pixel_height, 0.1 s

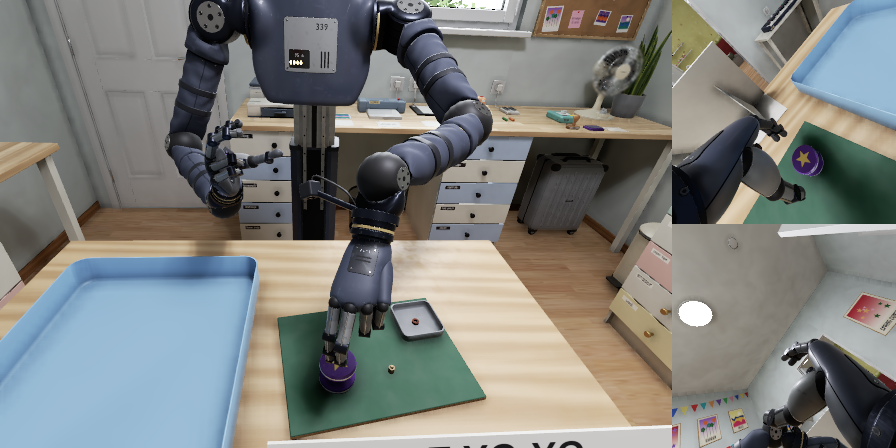R -126 200 577, 83 -50 -26, -55 -61 -57, 80, tips 15 -1 124, 23 94 125, 6 94 125, -10 40 66, -21 39 60. L 30 394 351, 0 100 0, 28 0 96, 80, tips 15 1 125, 24 -94 126, 7 -94 125, -10 -40 65, -22 -39 59. Base. Camera 504, 2 52 85, 100 -4 0

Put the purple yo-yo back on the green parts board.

R256142304500500500501t500500500i500500500m500500500r500500500l500500500 L363297150500500500501t500500500i500500500m500500500r500500500l500500500 B500500500
